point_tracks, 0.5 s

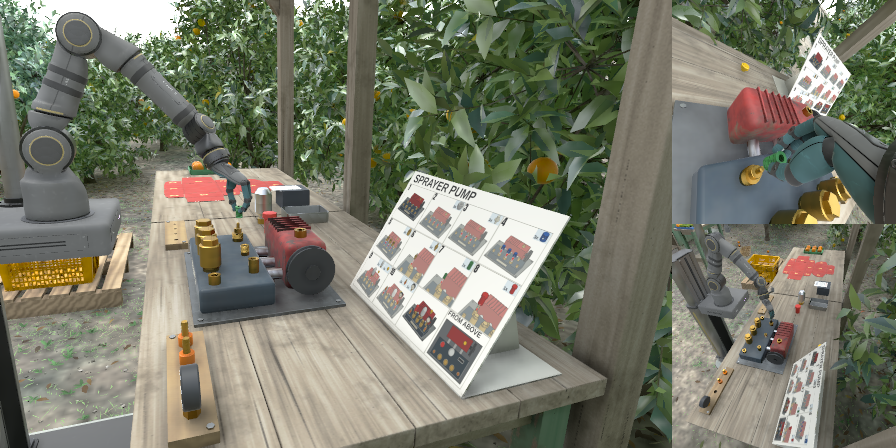R -245 -41 1117, -2 96 27, 87 14 -47, 10, tips 13 29 104, 21 51 105, 6 52 105. Base. Camera 412, 3 -96 -27
0: (235.4, 158.8, 1.085)
1: (232.9, 205.8, 1.124)
2: (242.1, 207.4, 1.110)
3: (0.013, 0.029, 0.104)
4: (0.021, 0.051, 0.105)
5: (0.006, 0.052, 0.105)
base: (0.000, 0.000, 0.000)

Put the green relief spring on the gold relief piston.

0: (234.2, 160.7, 1.085)
1: (232.9, 208.0, 1.121)
2: (239.0, 209.1, 1.111)
3: (0.014, 0.041, 0.100)
4: (0.019, 0.046, 0.103)
5: (0.005, 0.045, 0.103)
